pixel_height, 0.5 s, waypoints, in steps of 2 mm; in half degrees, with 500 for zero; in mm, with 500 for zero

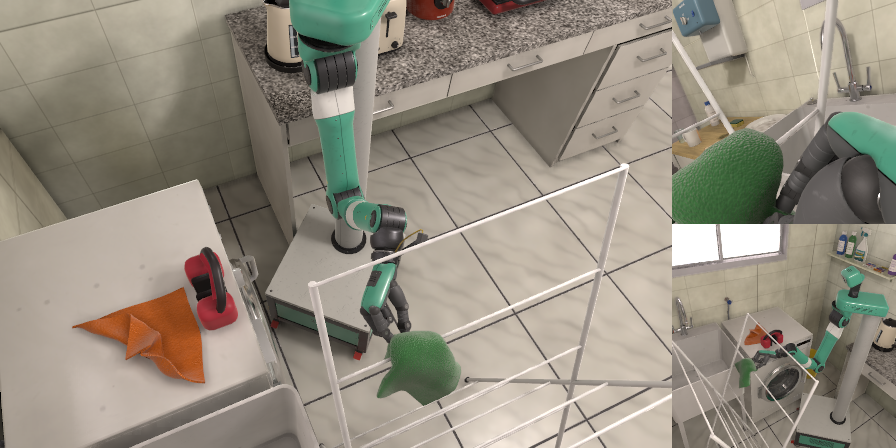R 146 1124 453, 43 63 -65, -73 -18 -66, 0, tips 28 46 152, 25 68 153, 9 55 78. Camera 2288, 0 83 56, 100 0 0

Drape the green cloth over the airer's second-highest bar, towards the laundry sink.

R398341572502492500500t498529487i505475488m500500501
